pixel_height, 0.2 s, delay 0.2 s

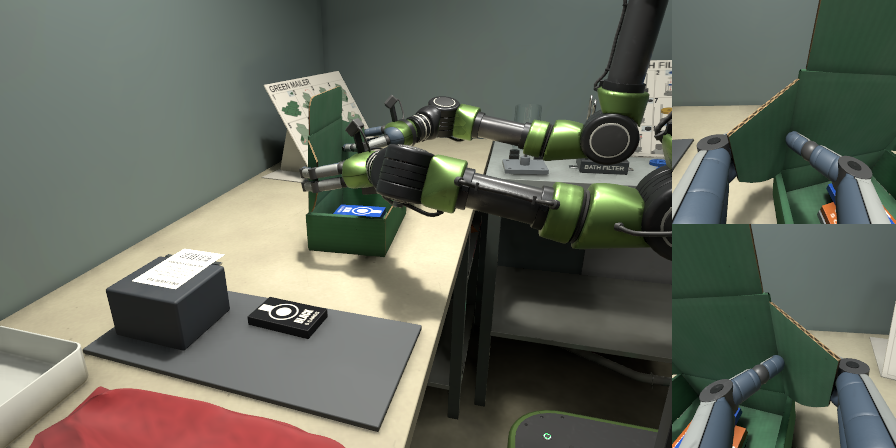R 15 241 1072, -98 20 3, 3 0 100, 6, tips 0 -8 141, 12 13 144, -12 17 144. L -53 241 855, -82 20 54, 55 0 84, 10, tips 0 11 141, 12 -14 144, -12 -18 144. Base. Camera 393, -2 37 93, 100 4 0

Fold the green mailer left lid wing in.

R347147151500529502494t500506498i500492498m500491498 L316173151501471502490t500492499i500508499m500509499
